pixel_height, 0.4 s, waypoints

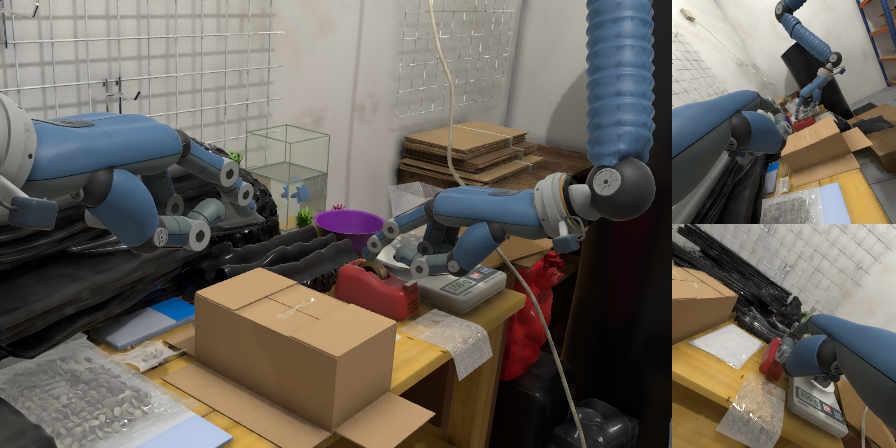R 169 444 999, -30 93 22, -74 -37 55, 0, tips 56 124 152, 50 176 193, 9 64 103, -18 60 95. L -146 292 674, 22 89 40, -43 46 -78, 0, tips 56 -124 151, 50 -176 193, 9 -65 103, -18 -60 95. Camera 493, 2 33 94, 100 -6 0

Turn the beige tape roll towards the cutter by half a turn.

R437293043500500499500t500500500i500499500m500500500r500500500 L170263202500499500500t501500500i500500500m500500500r500500500
